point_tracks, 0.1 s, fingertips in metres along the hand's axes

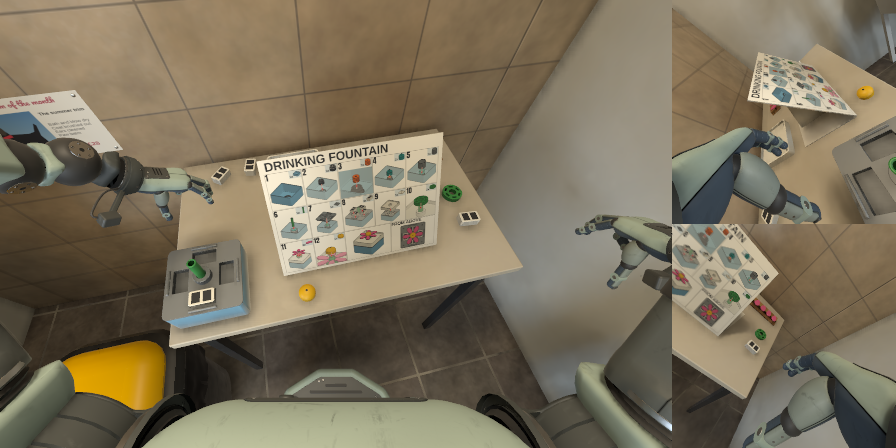R 445 53 489, 0 54 84, 0 -84 54, 81, tips 13 -11 103, 20 89 104, 5 90 105, -8 34 56. L -307 -36 603, 0 53 85, -83 47 -30, 72, tips 12 3 105, 20 -81 106, 5 -82 105, -8 -34 55. Base. Head 0 57. Camera 701, 0 -54 -84
0: (665.9, 214.0, 0.388)
1: (613.0, 282.4, 0.462)
2: (583.8, 228.9, 0.517)
3 thumb: (0.013, -0.011, 0.103)
4 index: (0.020, 0.089, 0.104)
5 middle: (0.005, 0.090, 0.105)
6 ring: (-0.008, 0.034, 0.056)
10: (158.3, 165.6, 0.501)
11: (165.8, 216.0, 0.589)
12: (209.2, 195.9, 0.616)
13 thumb: (0.012, 0.003, 0.105)
14 index: (0.020, -0.081, 0.106)
15 middle: (0.005, -0.082, 0.105)
16 ring: (-0.008, -0.034, 0.055)
base: (0.000, 0.000, 0.000)
head: (0.000, 0.999)

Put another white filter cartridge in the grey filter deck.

0: (663.3, 212.0, 0.392)
1: (611.5, 280.5, 0.466)
2: (582.4, 227.7, 0.520)
3 thumb: (0.013, -0.010, 0.103)
4 index: (0.019, 0.089, 0.104)
6 ring: (-0.009, 0.034, 0.056)
10: (160.1, 164.5, 0.504)
11: (167.2, 214.9, 0.592)
12: (210.3, 195.0, 0.620)
14 index: (0.020, -0.081, 0.105)
base: (0.038, -0.018, 0.038)
head: (-0.003, 0.997)
